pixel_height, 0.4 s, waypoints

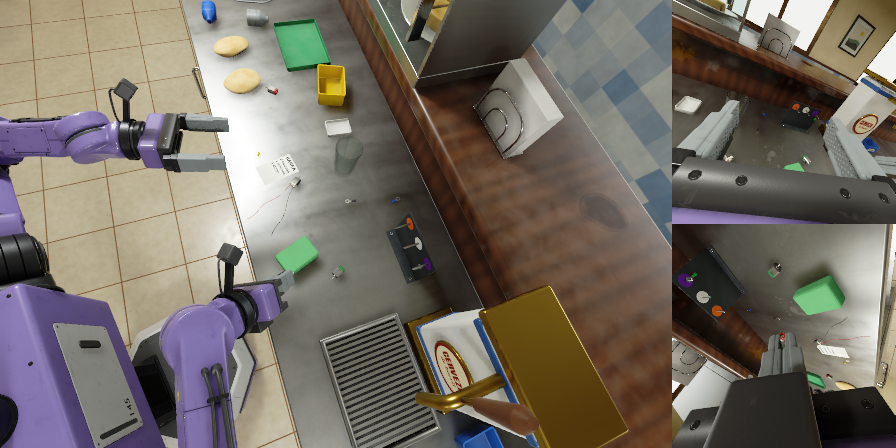R -21 594 108, 47 73 50, -83 56 -2, 5. L -148 518 341, 99 7 9, 11 -28 -95, 94. Base. Camera 773, 12 93 35, 99 -12 0

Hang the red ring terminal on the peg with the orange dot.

R332262184475446466495 L220142255 B500500500
